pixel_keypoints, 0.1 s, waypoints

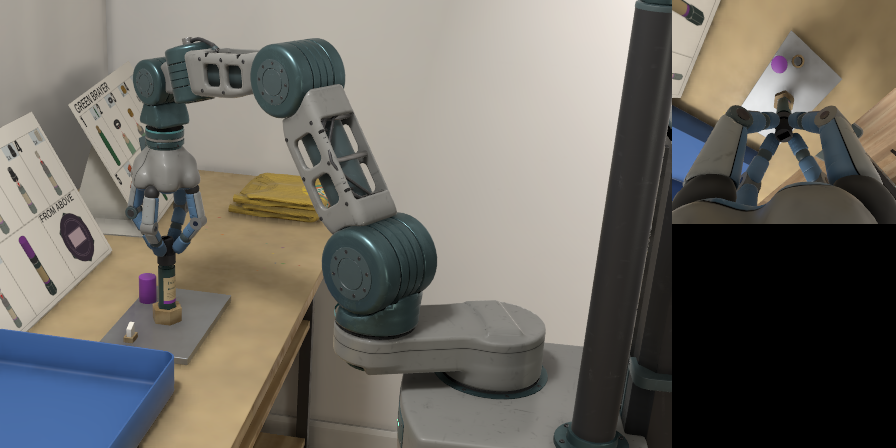R -271 27 1606, -5 93 35, 95 15 -27, 24, tips 0 -21 157, 21 0 158, 0 21 157, -22 0 158. Base. Camera 761, 5 -93 -36

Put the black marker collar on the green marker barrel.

R330416500316521497345525503t500499500i501500500m500501500r499500500 B500500500
